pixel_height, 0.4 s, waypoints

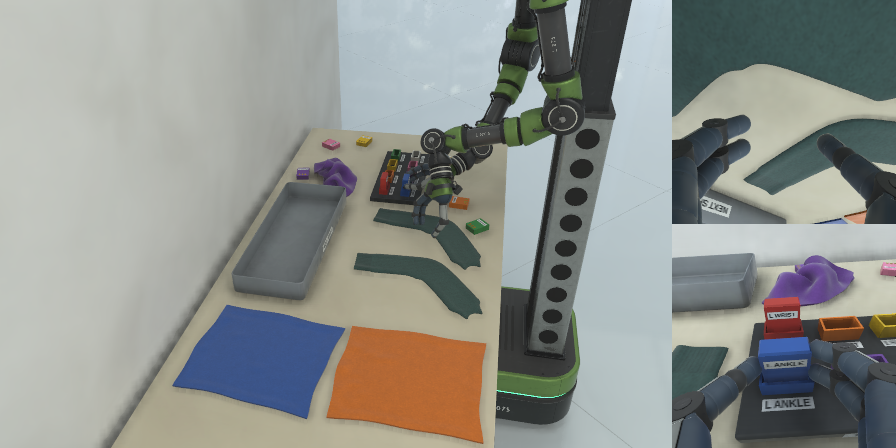R 196 1019 1766, -88 41 24, 24 -4 97, 39, tips 0 -27 146, 12 30 146, -12 28 147. L 220 1014 1500, -28 95 -14, 47 0 -88, 57, tips 0 38 145, 12 -37 147, -12 -37 146. Base. Camera 1080, -2 55 83, 100 4 0

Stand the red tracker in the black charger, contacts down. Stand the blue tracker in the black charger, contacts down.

R409181060500500500517t500488500i500508500m500508500 L426225066500500500501t500500500i500499500m500500500 B500500500
